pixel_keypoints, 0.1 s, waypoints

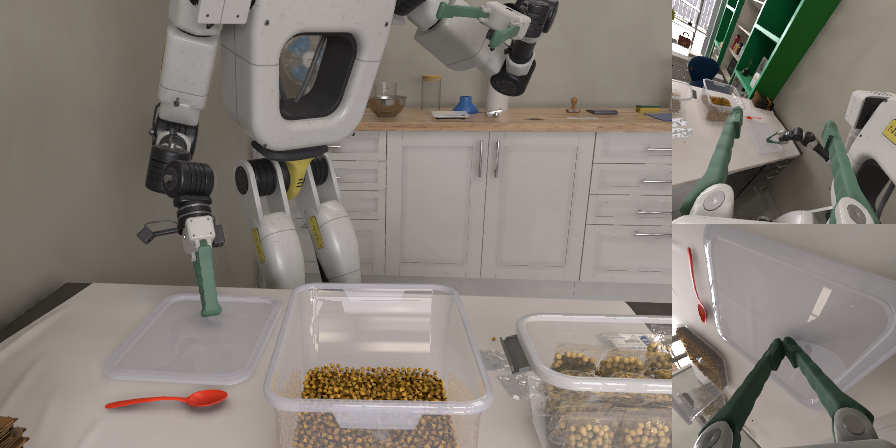R -225 153 1083, 22 95 -24, -31 30 90, 0. L 266 -400 1207, -70 28 -66, -67 -57 47, 124. Camera 482, -1 -96 -29

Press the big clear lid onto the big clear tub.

R364530500376624500374627500 L662196500604180499659224500
